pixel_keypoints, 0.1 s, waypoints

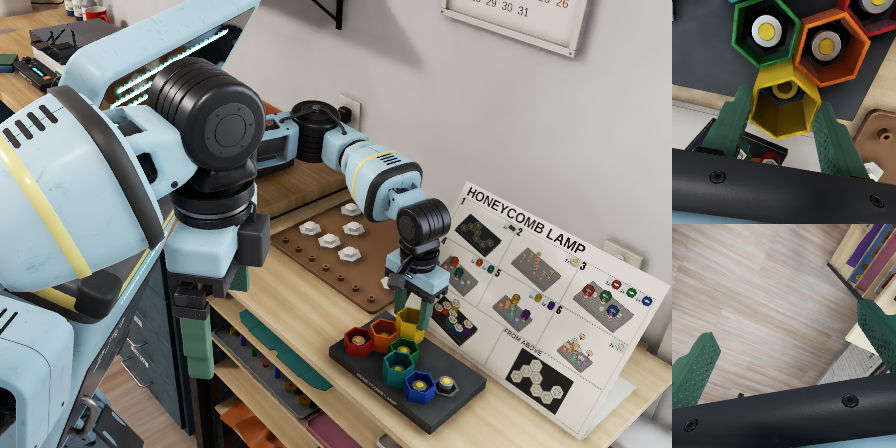R -107 88 631, -4 83 56, 15 -55 83, 110. L 141 171 1265, -4 84 55, -69 -42 59, 47. Base. Camera 927, 4 -83 -55

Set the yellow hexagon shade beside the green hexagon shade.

R377478500363714500403576500 L580565504561628503586653506 B500500500
